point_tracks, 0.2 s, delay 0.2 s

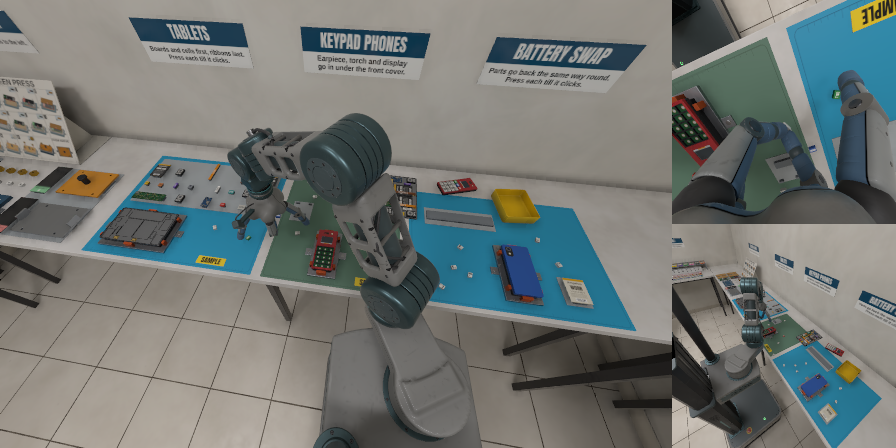R -186 13 756, 0 59 81, -27 -78 57, 0, tips 0 -7 157, 98 0 156, 0 8 157, -97 0 156. Base. Camera 694, 0 -59 -81
0: (264.0, 201.1, 0.659)
1: (273.4, 230.0, 0.751)
2: (272.5, 224.8, 0.762)
3: (0.000, -0.007, 0.157)
4: (0.098, 0.000, 0.156)
5: (0.000, 0.008, 0.157)
6: (-0.097, 0.000, 0.156)
base: (0.000, 0.000, 0.000)

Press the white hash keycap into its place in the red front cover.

0: (272.8, 206.0, 0.649)
1: (280.2, 234.8, 0.740)
2: (281.3, 229.2, 0.752)
3: (0.000, 0.013, 0.144)
5: (0.000, -0.021, 0.136)
